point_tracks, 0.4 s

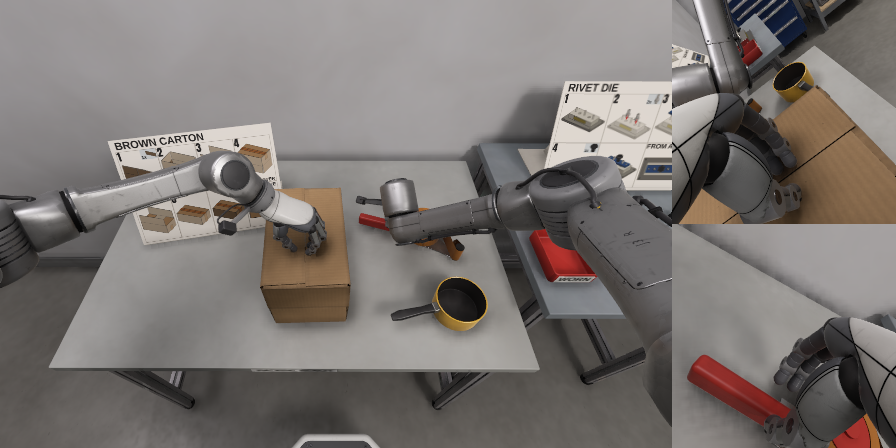R 158 -16 960, 0 62 78, 32 -74 59, 34, tips 15 29 133, 25 78 135, 6 80 135, -11 80 131. L -78 51 722, 1 62 79, -100 1 0, 18, tips 16 -36 133, 25 -69 134, 7 -71 135, -12 -74 131. Base. Head 0 52. Camera 1589, 0 -62 -79
0: (395.3, 188.3, 0.866)
1: (387.3, 224.3, 0.944)
2: (391.4, 210.7, 0.976)
3: (0.015, 0.029, 0.133)
4: (0.025, 0.078, 0.135)
5: (0.006, 0.080, 0.135)
6: (-0.011, 0.080, 0.131)
10: (293.5, 211.1, 0.627)
11: (290.6, 246.5, 0.722)
12: (307.9, 246.4, 0.722)
13: (0.016, -0.036, 0.133)
14: (0.025, -0.069, 0.134)
15: (0.007, -0.071, 0.135)
16: (-0.012, -0.074, 0.131)
base: (0.000, 0.000, 0.000)
head: (-0.001, 0.902)

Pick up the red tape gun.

0: (394.1, 195.9, 0.888)
1: (386.3, 230.3, 0.966)
2: (390.4, 216.8, 0.998)
3: (0.014, 0.025, 0.133)
4: (0.025, 0.077, 0.135)
5: (0.006, 0.078, 0.135)
6: (-0.011, 0.077, 0.131)
10: (293.0, 212.7, 0.631)
11: (287.9, 247.8, 0.726)
12: (309.4, 247.7, 0.726)
13: (0.015, -0.029, 0.134)
14: (0.025, -0.073, 0.135)
15: (0.007, -0.073, 0.135)
